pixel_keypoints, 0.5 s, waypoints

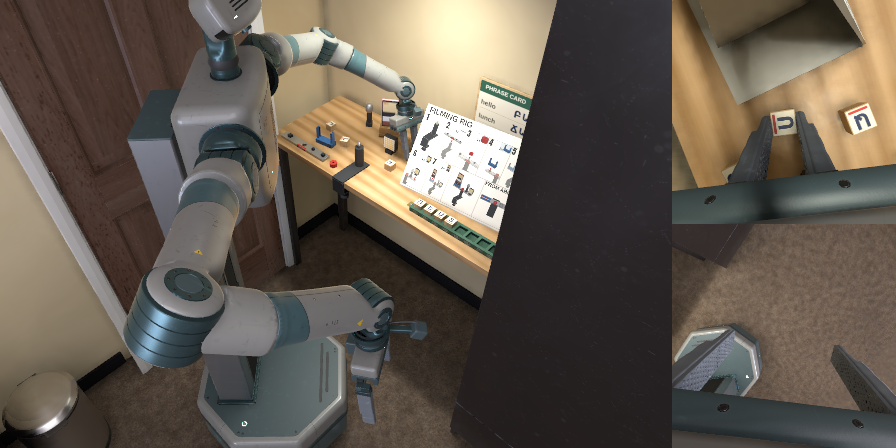R 82 321 1046, 12 72 68, -27 68 -68, 128. L 285 -264 1995, 17 84 52, -84 40 -36, 31. Base. Camera 1249, -4 -71 -70

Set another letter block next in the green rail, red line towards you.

R536688500 L570325471571373473579367472 B500500500
